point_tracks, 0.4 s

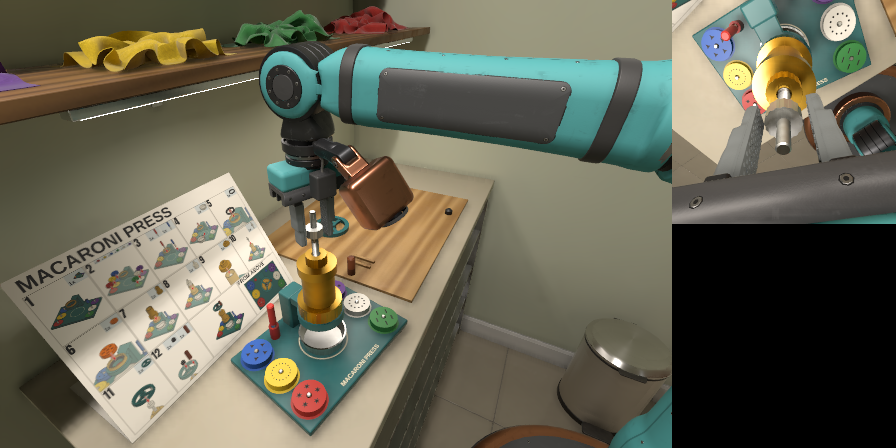R -34 13 542, 3 85 52, 81 -33 48, 38. Camera 559, -4 -85 -52
0: (307.7, 159.1, 0.479)
1: (297.4, 237.5, 0.528)
2: (328.4, 225.1, 0.556)

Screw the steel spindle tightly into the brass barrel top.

0: (307.0, 159.3, 0.480)
1: (309.0, 234.0, 0.536)
2: (317.7, 228.5, 0.549)
